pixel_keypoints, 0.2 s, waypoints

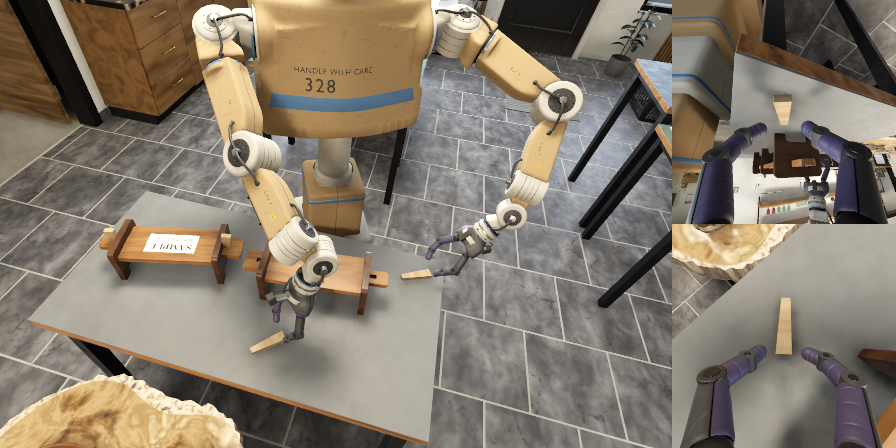R -126 243 888, -40 76 52, -49 -65 57, 40, tips 0 -28 146, 0 28 146. L 269 110 1037, -70 57 43, 19 73 -66, 39, tips 0 28 146, 0 -28 147. Base. Camera 872, 5 -68 -73

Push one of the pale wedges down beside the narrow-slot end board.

R464602501450666503442639498t500500500i500500500 L633522500600569503594547497t500500501i500500500 B500500500
